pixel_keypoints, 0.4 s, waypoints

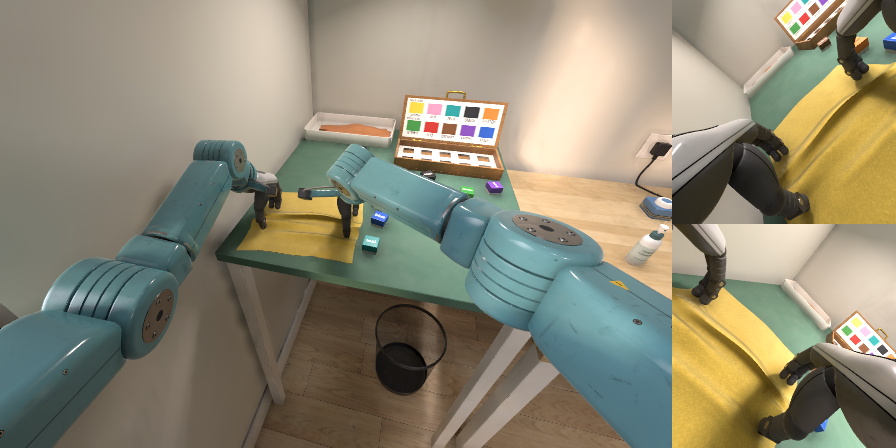R 30 -6 699, 1 75 66, 14 -65 75, 60, tips 15 9 124, 21 84 125, 4 85 125. L -157 -25 720, 0 76 65, -22 63 -74, 60, tips 15 -9 124, 21 -84 125, 4 -85 125. Base. Head 0 40. Camera 461, 0 -76 -64

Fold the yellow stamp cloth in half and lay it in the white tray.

R513430503510512507514482498t500506500i500495500m500495500 L425418503427499507439471499t500494500i500505500m500505500 B500500500 E501500
